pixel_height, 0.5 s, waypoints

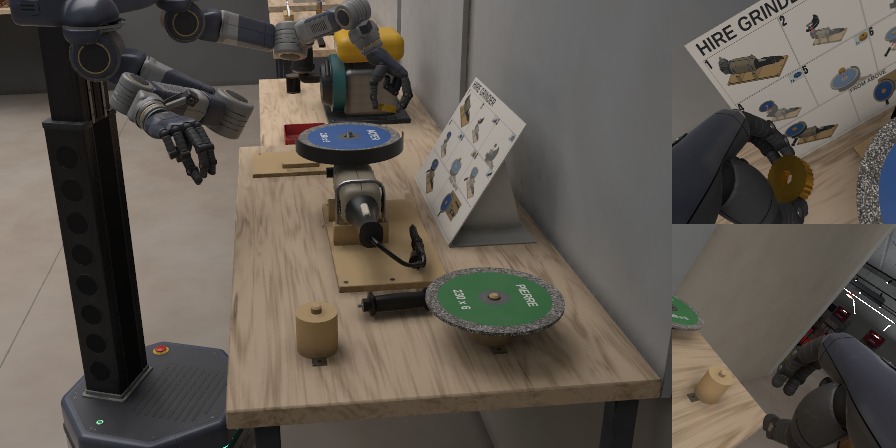R -249 487 1377, 37 82 -43, 52 -57 -63, 26, tips 15 26 124, 24 68 125, 7 68 125, -10 40 66, -21 39 59. L 115 523 1942, -16 95 -25, -99 -17 -1, 40, tips 15 -18 124, 24 -73 125, 6 -74 125, -10 -42 56, -22 -42 51. Base. Camera 738, -1 39 92, 100 2 0

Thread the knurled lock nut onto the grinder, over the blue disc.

R200172251500500500499t500500499m500499500r500500500l501500499 L359109238523495487485t501478496i499511498m500511497r500500500l501501501 B500500500
